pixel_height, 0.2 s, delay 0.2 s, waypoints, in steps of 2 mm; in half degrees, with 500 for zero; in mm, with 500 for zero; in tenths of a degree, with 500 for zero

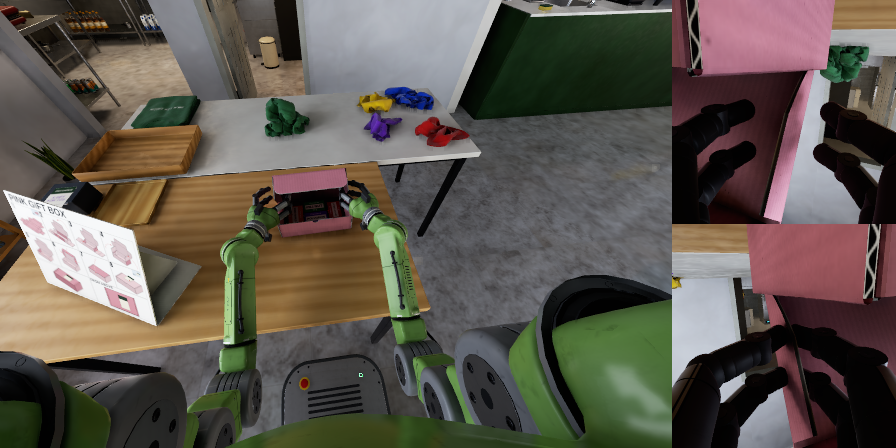R 37 549 559, -45 14 88, -89 -3 -45, 0, tips 19 -3 145, 18 9 146, -18 9 147, -18 -3 145. L -194 548 523, 22 14 97, -98 4 22, 48, tips 19 34 146, 18 -30 146, -18 -30 147, -18 32 146. Base. Camera 1475, 0 80 59, 100 0 0

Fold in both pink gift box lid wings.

R345187463500500500500t500522487i500465475m500462472r500532479 L277197464500500500499t500498500i500499500m500499500r500499500 B500500500
